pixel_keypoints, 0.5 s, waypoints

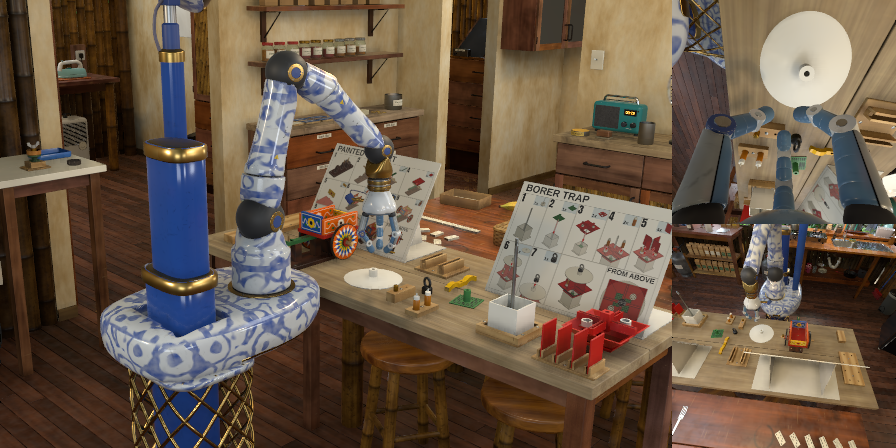R 111 57 2086, 1 97 25, 91 -12 40, 27, tips 0 -22 146, 18 10 146, -19 11 146. Base. Camera 751, 1 -96 -28

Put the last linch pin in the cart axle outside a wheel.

R548478476544548479559548464t500500500i500500500m500500500 B500500500
